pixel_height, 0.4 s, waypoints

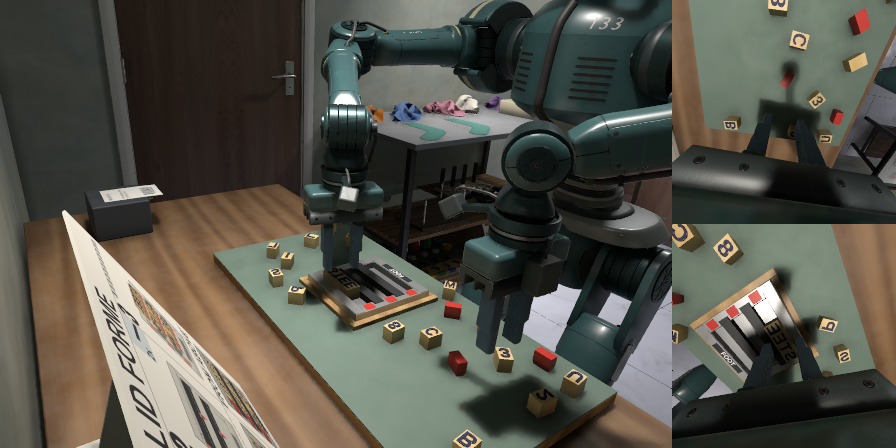R 20 339 665, 0 100 0, -96 0 -28, 32. L 198 318 450, 0 100 0, 87 0 49, 32. Base. Camera 423, 1 39 92, 100 -4 0

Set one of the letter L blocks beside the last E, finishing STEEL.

R310245084500589500500 L499335104 B500500500
